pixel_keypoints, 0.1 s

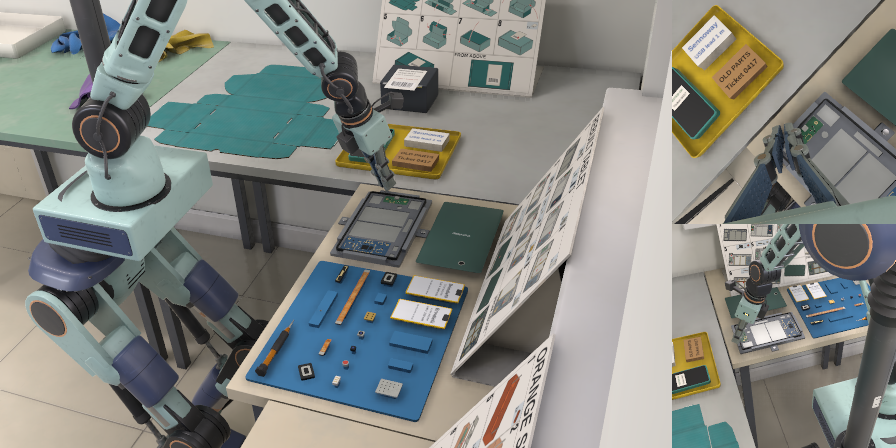R 100 -92 1557, 34 61 72, 60 45 -66, 5. Base. Camera 1642, -8 -82 -57

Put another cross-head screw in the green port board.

R536361506546426502553436498
